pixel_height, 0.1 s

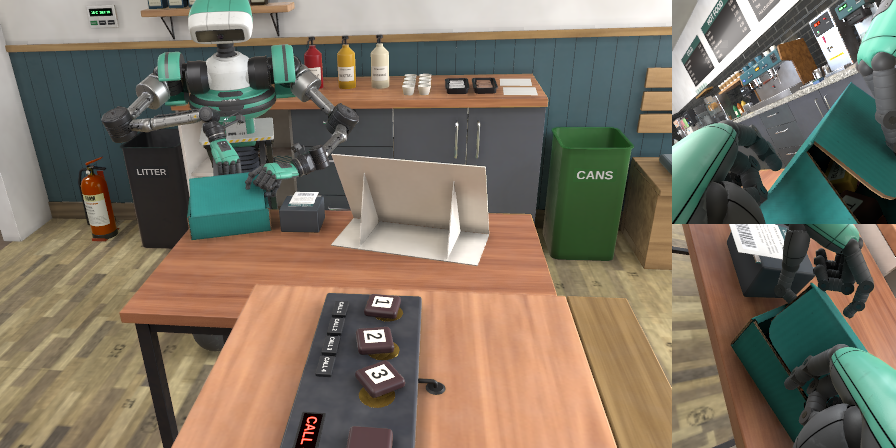R -376 714 1877, -6 99 8, 56 10 -82, 67, tips 15 -12 123, 15 95 126, 6 44 74, -9 40 66, -21 39 60. L -279 712 1756, -63 76 -17, 62 62 48, 35, tips 16 -15 114, 15 -86 119, 7 -44 74, -10 -40 66, -22 -39 59. Base. Camera 814, -2 43 90, 100 5 0

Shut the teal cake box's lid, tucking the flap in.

R231179102500500500502t500500500i500504499m500500500r500500500l500501500 L256195088501500501517t504517501m499501501r500499500l500500500 B500500500
